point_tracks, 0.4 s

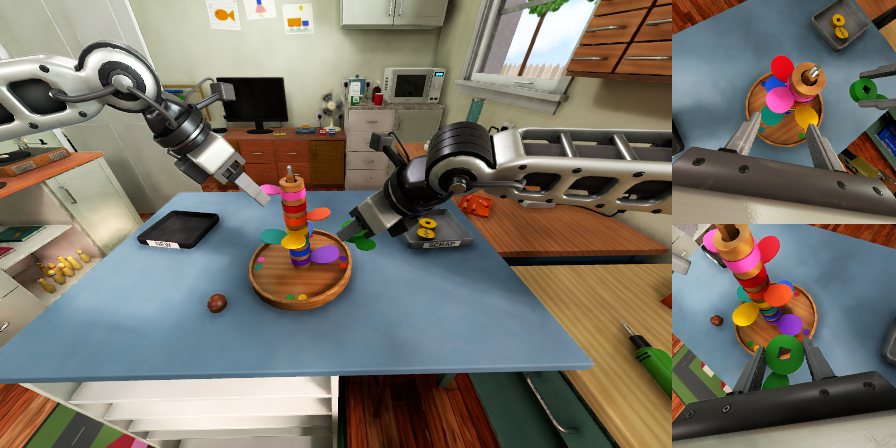R 34 6 411, -47 36 81, 69 -43 59, 49. L -153 -60 409, 38 48 79, 69 42 -59, 63. Base. Head 8 36. Camera 430, 0 -81 -59
0: (399.5, 196.4, 0.314)
1: (341.1, 234.7, 0.391)
2: (365.2, 218.3, 0.431)
10: (193.4, 138.9, 0.314)
11: (262.4, 198.3, 0.385)
12: (241.1, 183.0, 0.433)
base: (0.000, 0.000, 0.000)
head: (0.140, 0.630)

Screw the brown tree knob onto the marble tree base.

0: (373.1, 156.8, 0.296)
1: (321.4, 201.8, 0.381)
2: (348.3, 190.7, 0.414)
10: (188.9, 164.1, 0.316)
11: (252.5, 219.7, 0.397)
12: (221.6, 207.3, 0.431)
